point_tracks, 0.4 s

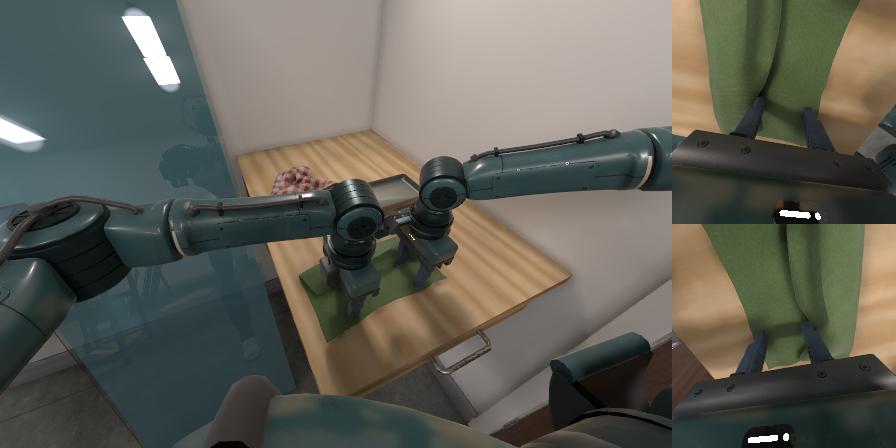R 148 91 522, -2 71 70, -41 -64 64, 48. L 19 130 477, -2 71 70, 41 65 -64, 52. Base. Head -16 42. Camera 1251, 0 -74 -67
0: (425.1, 226.2, 0.438)
1: (420.1, 282.3, 0.500)
2: (399.5, 256.2, 0.544)
10: (349.5, 253.0, 0.393)
11: (354.4, 311.8, 0.454)
12: (337.3, 279.2, 0.500)
base: (0.000, 0.000, 0.000)
head: (-0.278, 0.731)

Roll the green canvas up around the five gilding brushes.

0: (426.1, 228.2, 0.435)
1: (424.0, 287.3, 0.493)
2: (398.7, 255.4, 0.546)
10: (350.7, 254.6, 0.392)
11: (357.2, 316.5, 0.449)
12: (337.1, 278.5, 0.503)
